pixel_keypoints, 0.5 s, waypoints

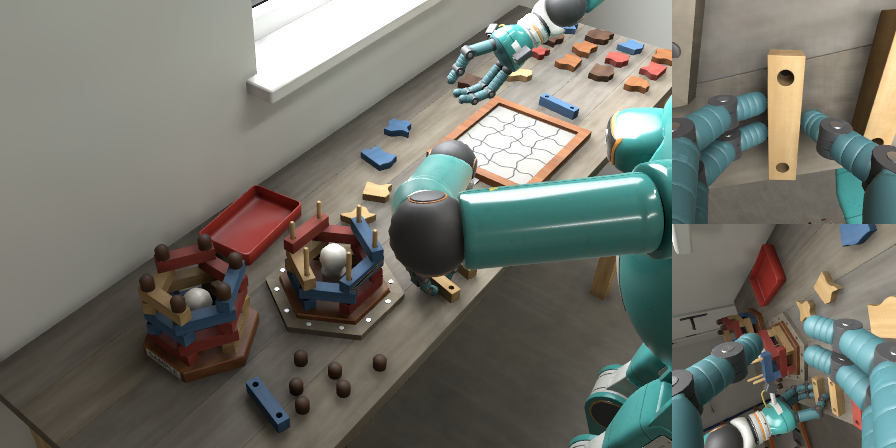R 224 -252 1419, -80 59 10, 48 54 69, 28, tips 0 -23 146, 12 22 147, -12 22 147. L 169 92 1294, 0 76 65, 82 -37 44, 21, tips 0 20 145, 12 -19 146, -12 -18 146. Base. Camera 924, 0 -76 -65

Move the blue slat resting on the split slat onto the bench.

R675233500617281501625303498t500501500i500500500m500500500 L608479487611556488591573486t500502500i500498500m500498500 B499500500
